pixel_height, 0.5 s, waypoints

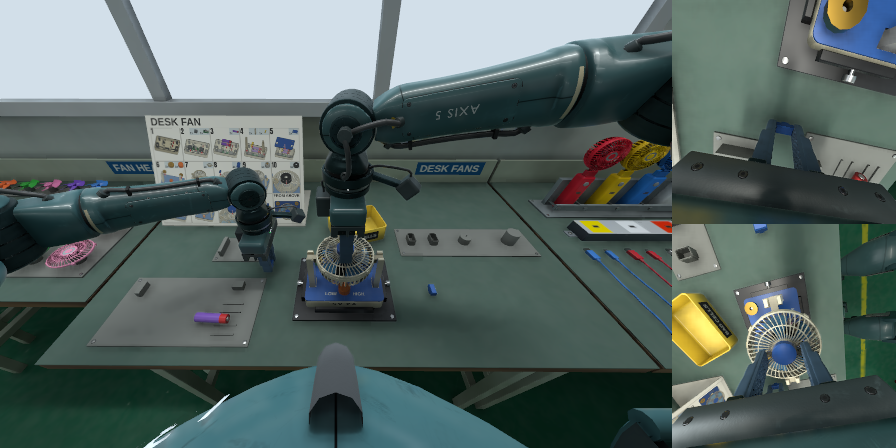R 17 296 274, 1 100 -1, 0 -1 -100, 46. L -161 429 341, 0 100 1, 0 1 -100, 23. Base. Head 0 42. Camera 449, 0 67 74, 100 0 0

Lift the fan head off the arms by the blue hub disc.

R344244154500500500474 L268261019499500501489 B500500500 E500500
